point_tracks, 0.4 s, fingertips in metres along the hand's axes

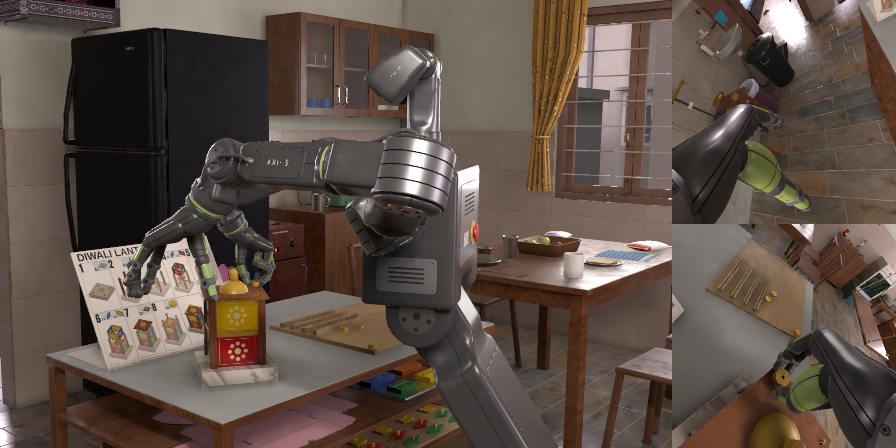R -199 134 1853, -1 99 13, 77 -7 63, 17, tips 13 32 124, 25 61 125, 5 66 125, -11 43 56, -22 41 51. L -242 102 1173, -1 99 13, 95 5 -31, 96, tips 15 12 123, 21 -106 124, 4 -106 125, -13 -107 122, -28 -104 102. Base. Camera 574, 1 -99 -12
0: (252.0, 229.2, 1.838)
1: (245.7, 279.7, 1.842)
2: (258.6, 277.9, 1.865)
3 thumb: (0.013, 0.032, 0.124)
4 index: (0.025, 0.061, 0.125)
5 middle: (0.005, 0.066, 0.125)
6 ring: (-0.011, 0.043, 0.056)
7 little: (-0.022, 0.041, 0.051)
10: (174.6, 211.4, 1.158)
11: (210.2, 292.9, 1.155)
12: (142.5, 286.9, 1.191)
13 thumb: (0.015, 0.012, 0.123)
14 index: (0.021, -0.106, 0.124)
15 middle: (0.004, -0.106, 0.125)
16 ring: (-0.013, -0.107, 0.122)
17 little: (-0.028, -0.104, 0.102)
base: (0.000, 0.000, 0.000)

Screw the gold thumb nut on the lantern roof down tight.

0: (252.1, 228.6, 1.837)
1: (242.1, 279.6, 1.834)
2: (262.1, 276.9, 1.870)
3 thumb: (0.014, 0.022, 0.124)
4 index: (0.024, 0.073, 0.125)
5 middle: (0.006, 0.073, 0.125)
6 ring: (-0.010, 0.041, 0.060)
7 little: (-0.021, 0.040, 0.055)
10: (174.6, 211.4, 1.158)
11: (210.3, 292.9, 1.155)
12: (142.5, 287.0, 1.191)
